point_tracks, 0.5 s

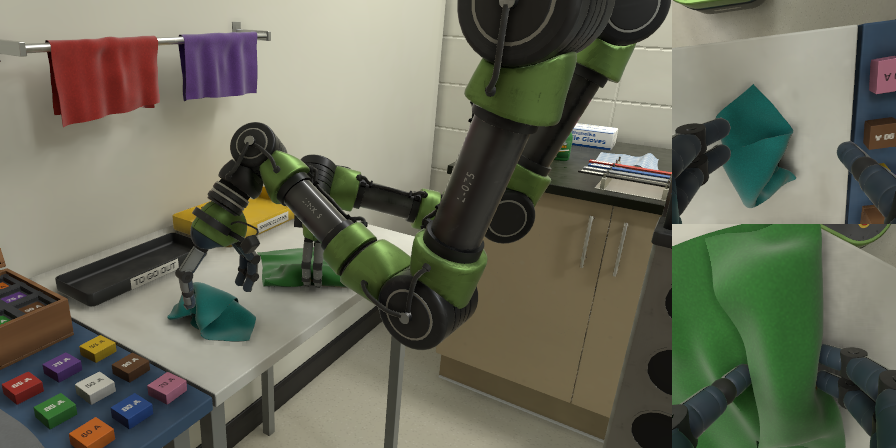R -44 102 1180, -5 92 38, -10 37 -92, 47, tips 0 -32 145, 12 32 147, -12 31 147. L -192 106 917, -10 90 42, -72 22 -65, 84, tips 0 51 146, 12 -50 147, -12 -50 147. Base. Camera 549, 2 -93 -37
0: (316.3, 218.4, 1.134)
1: (316.1, 264.5, 1.210)
2: (311.6, 279.1, 1.149)
3: (0.000, -0.032, 0.145)
4: (0.012, 0.032, 0.147)
5: (-0.012, 0.031, 0.147)
10: (218.3, 221.9, 0.867)
11: (188.3, 298.4, 0.883)
12: (243.7, 279.2, 0.952)
13: (0.000, 0.051, 0.146)
14: (0.012, -0.050, 0.147)
15: (-0.012, -0.050, 0.147)
base: (0.000, 0.000, 0.000)

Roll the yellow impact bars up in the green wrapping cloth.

0: (316.8, 218.3, 1.134)
1: (319.4, 265.8, 1.204)
2: (307.5, 275.9, 1.161)
3: (0.000, -0.025, 0.143)
4: (0.012, 0.026, 0.146)
5: (-0.012, 0.025, 0.146)
10: (218.3, 221.9, 0.867)
11: (188.2, 298.5, 0.883)
12: (243.8, 279.2, 0.952)
13: (0.000, 0.052, 0.146)
14: (0.012, -0.051, 0.147)
